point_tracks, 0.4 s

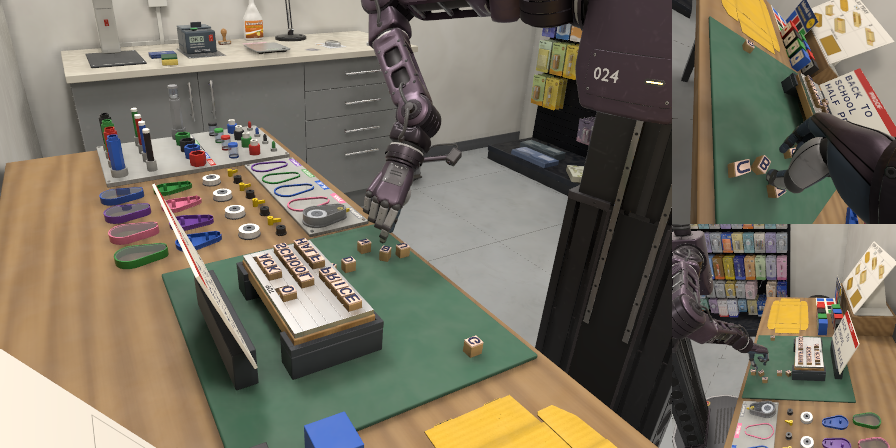R 88 14 906, -16 85 51, -38 43 -82, 15, tips 13 20 104, 13 59 105, 6 36 62, -8 34 56, -18 33 50. Base. Camera 491, 0 -89 -46
0: (401.6, 168.0, 0.844)
1: (389.1, 226.5, 0.920)
2: (383.0, 235.5, 0.891)
3: (0.013, 0.020, 0.104)
4: (0.013, 0.059, 0.105)
5: (0.006, 0.036, 0.062)
6: (-0.008, 0.034, 0.056)
7: (-0.018, 0.033, 0.050)
base: (0.000, 0.000, 0.000)

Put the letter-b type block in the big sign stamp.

0: (401.5, 170.7, 0.847)
1: (389.0, 228.9, 0.923)
2: (382.9, 237.8, 0.894)
4: (0.013, 0.058, 0.105)
5: (0.006, 0.037, 0.061)
6: (-0.008, 0.034, 0.055)
